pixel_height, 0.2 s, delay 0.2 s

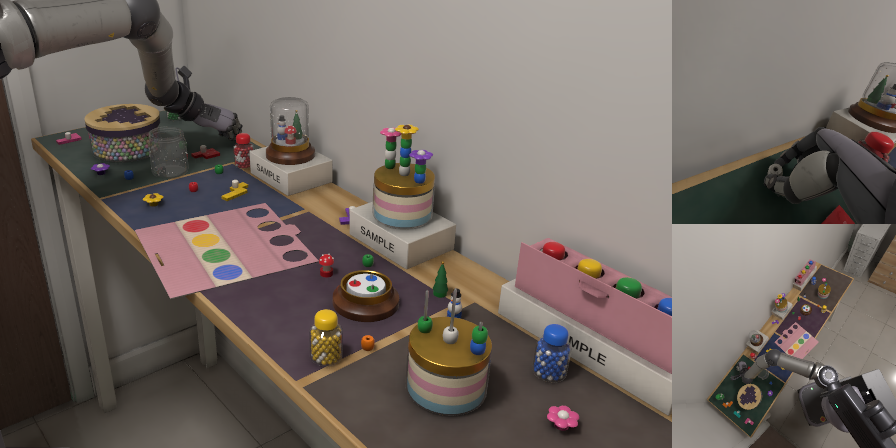R -234 587 1539, 19 79 58, 95 -1 -30, 5, tips 13 27 104, 13 51 105, 6 37 55, -8 34 50. Base. Camera 609, 0 47 88, 100 -1 0

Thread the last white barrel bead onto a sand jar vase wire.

R220103103500500500495t501514495i502487495m500500498r500501499 B500500500
